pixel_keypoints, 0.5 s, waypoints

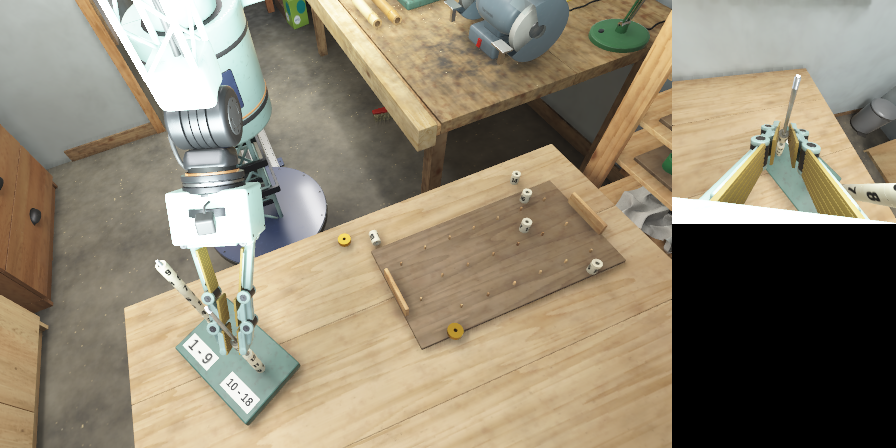R -161 180 663, 7 97 22, -99 5 10, 17. Camera 805, -12 -57 -81

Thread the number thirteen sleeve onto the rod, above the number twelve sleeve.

R395573539410675539398676536
